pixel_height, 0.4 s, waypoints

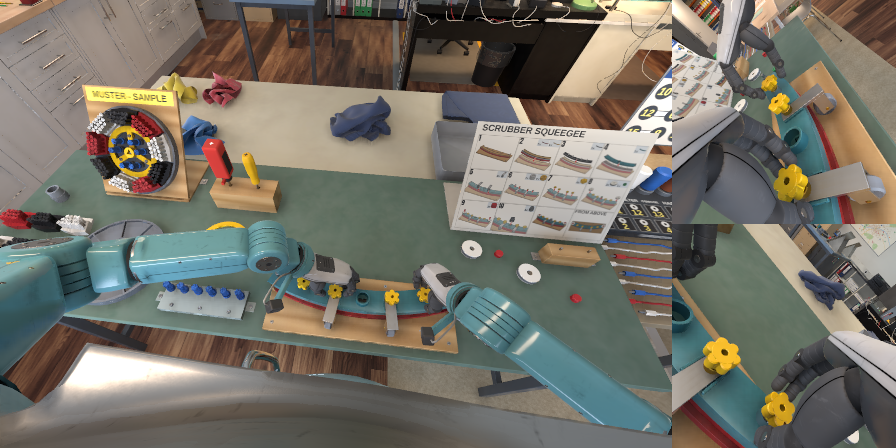R 196 591 224, 0 100 3, -14 -3 99, 36, tips 15 21 124, 24 73 125, 6 73 125. L -4 592 235, 2 100 0, -99 2 -15, 36, tips 15 -21 124, 24 -73 126, 6 -72 125. Base. Camera 682, 0 82 58, 100 0 0

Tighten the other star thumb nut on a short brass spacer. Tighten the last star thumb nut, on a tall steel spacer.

R424295091499413501499t500500500i500500500m500500500 L333290091501412500500t501501501i500499500m500500500 B500500500
